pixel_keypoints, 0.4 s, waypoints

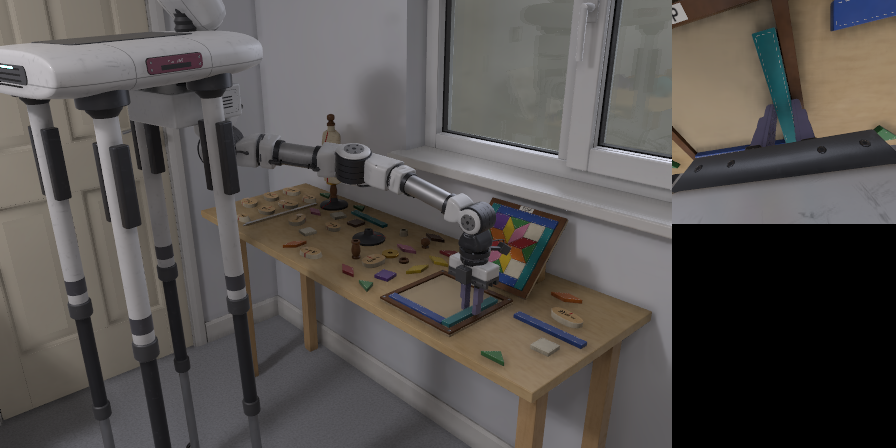R 320 195 1426, 2 93 37, 62 28 -73, 23. Base. Camera 741, -4 -93 -36

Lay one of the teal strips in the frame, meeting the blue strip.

R636556500627620498639628502 B500500500
